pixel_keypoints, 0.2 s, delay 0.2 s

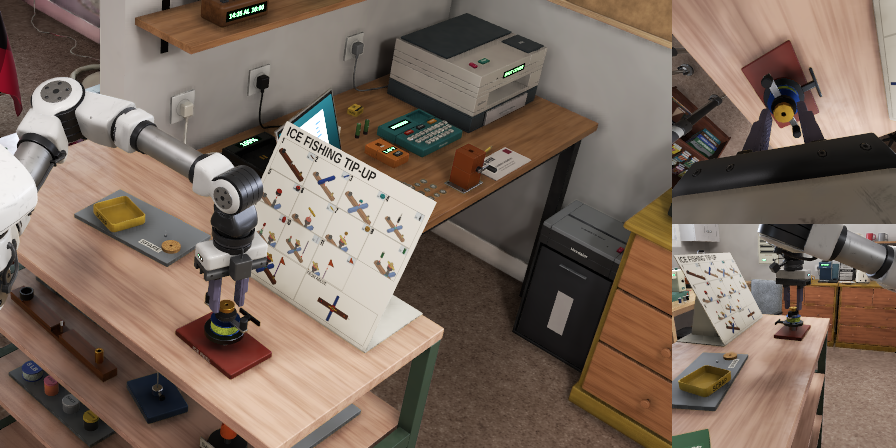R -185 131 1706, -13 83 55, 84 -20 50, 36. Camera 1959, 13 -83 -55

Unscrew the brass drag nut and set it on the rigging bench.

R396527499375617501406610498
